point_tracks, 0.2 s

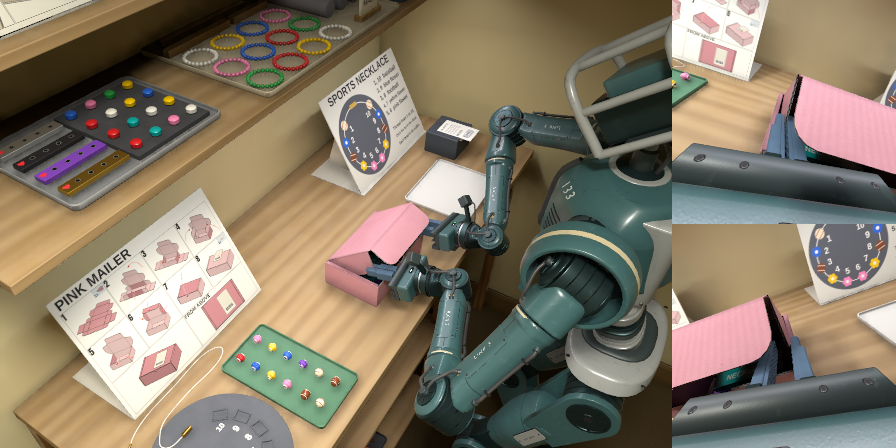R 208 2 1497, -77 -17 61, 61 -46 64, 20. L 87 108 1378, -83 -12 55, 49 -63 60, 2. Base. Camera 1098, 0 -75 -66
0: (458.6, 232.5, 1.424)
1: (412.1, 227.6, 1.485)
2: (420.3, 220.4, 1.510)
10: (418.1, 278.0, 1.313)
11: (374.0, 265.9, 1.385)
12: (369.8, 272.2, 1.372)
base: (0.000, 0.000, 0.000)

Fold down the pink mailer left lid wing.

0: (473.9, 229.0, 1.415)
1: (426.6, 224.9, 1.476)
2: (434.4, 217.6, 1.501)
10: (418.1, 278.0, 1.313)
11: (373.9, 266.2, 1.385)
12: (369.9, 272.1, 1.373)
